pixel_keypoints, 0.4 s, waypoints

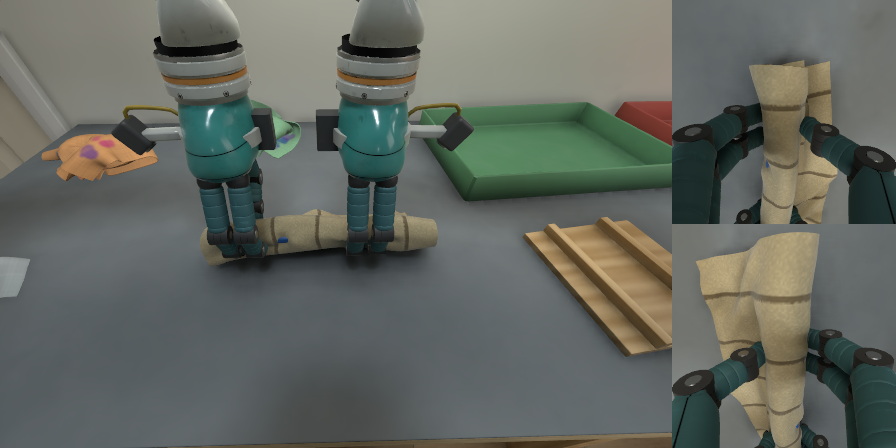R 29 7 313, -1 74 67, 5 67 -74, 18, tips 0 -18 145, 12 17 146, -12 17 146. L -94 8 310, 0 74 67, -4 -67 74, 23, tips 0 21 146, 12 -19 146, -12 -20 147. Base. Head 0 45. Camera 265, 0 -71 -71

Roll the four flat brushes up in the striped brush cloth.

R534342488523493470526513504t500504499i500498500m500496499 L385342490417491472412516507t500492498i500505499m500505499 B500500500 E499499
